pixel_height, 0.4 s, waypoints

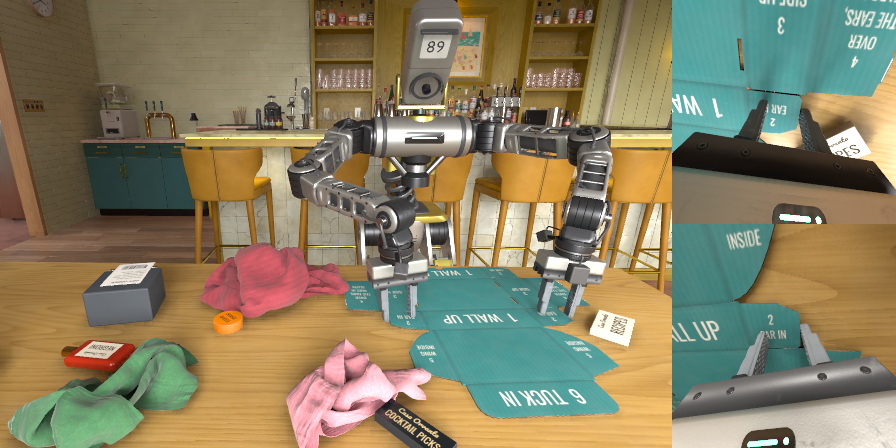R 128 387 663, 8 100 2, -98 9 -17, 45. L 461 386 677, -9 100 1, 99 9 -10, 45. Base. Camera 402, 0 28 96, 100 0 0

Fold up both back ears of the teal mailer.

R400310019494500497499 L552306018493500502499 B500500500
